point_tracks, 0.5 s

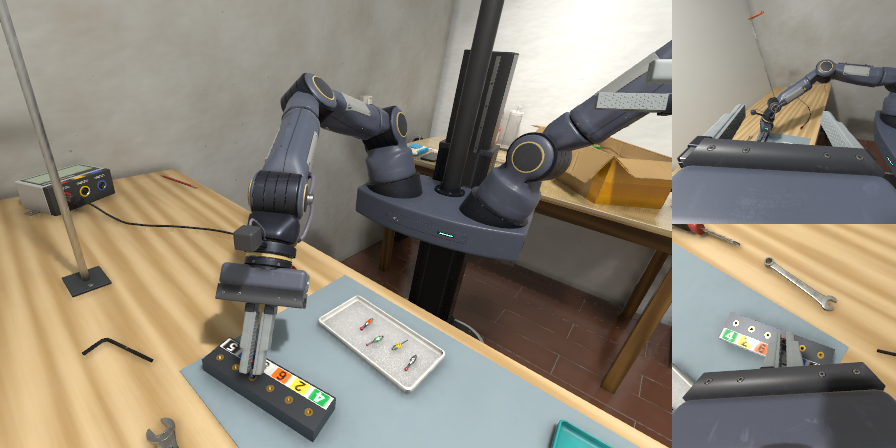R -105 176 438, -11 97 -23, -99 -10 5, 6. L 336 -154 394, -95 -13 27, 28 -10 95, 110. Camera 405, 7 -89 -45
0: (266.8, 267.4, 0.466)
1: (262.2, 363.2, 0.437)
2: (242.0, 360.7, 0.439)
10: (766.3, 90.2, 0.362)
11: (604.1, 101.2, 0.456)
12: (666.5, 69.1, 0.332)

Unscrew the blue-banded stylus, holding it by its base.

0: (234.1, 269.3, 0.458)
1: (259.8, 359.9, 0.442)
2: (239.3, 365.9, 0.432)
10: (766.2, 90.0, 0.362)
11: (604.1, 101.1, 0.456)
12: (666.5, 68.8, 0.332)
